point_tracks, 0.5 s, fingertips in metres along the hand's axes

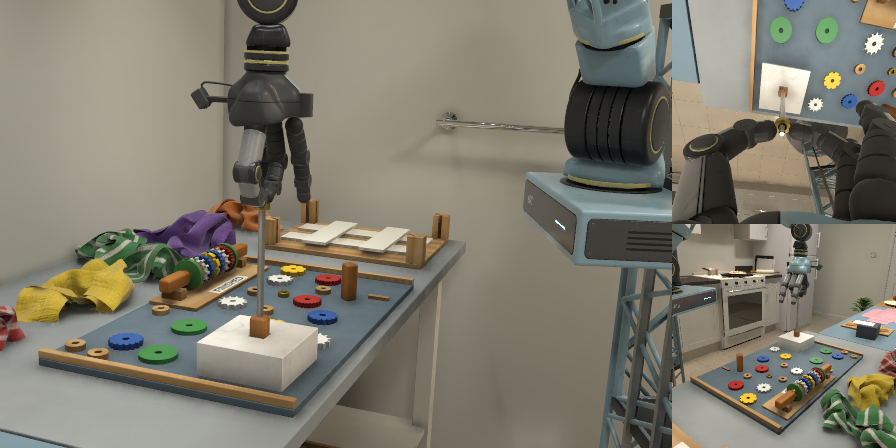R -101 -30 1083, -4 97 22, 24 -20 95, 14, tips 0 -21 158, 30 101 173, 0 16 160, -30 100 174. Camera 1243, 4 -98 -22
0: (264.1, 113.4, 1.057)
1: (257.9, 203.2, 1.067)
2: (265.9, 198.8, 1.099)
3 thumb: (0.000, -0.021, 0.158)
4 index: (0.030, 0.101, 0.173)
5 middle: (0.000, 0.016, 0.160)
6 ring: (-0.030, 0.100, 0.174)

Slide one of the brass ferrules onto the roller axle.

0: (252.9, 127.5, 1.066)
1: (258.8, 215.8, 1.078)
2: (263.5, 213.0, 1.097)
3 thumb: (0.000, -0.018, 0.157)
5 middle: (0.000, 0.011, 0.158)
6 ring: (-0.030, 0.101, 0.173)
